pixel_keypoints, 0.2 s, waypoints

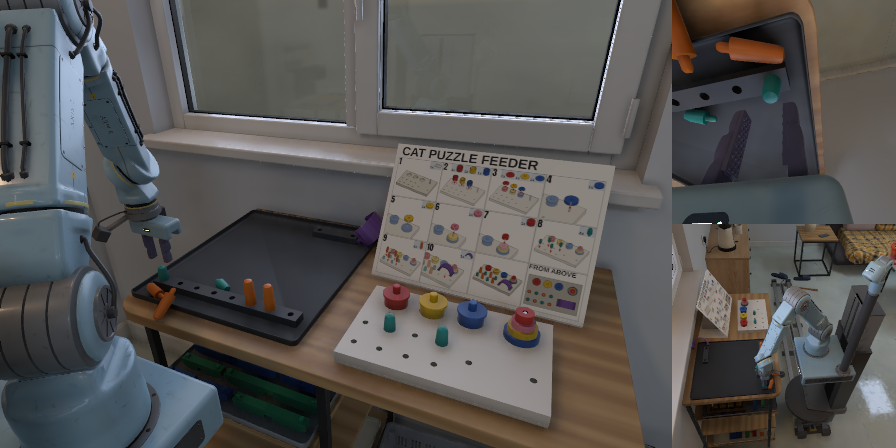R -392 62 927, 4 90 43, -90 -15 40, 33. Base. Camera 532, -3 -90 -44

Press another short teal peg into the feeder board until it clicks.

R307475507 B500500500
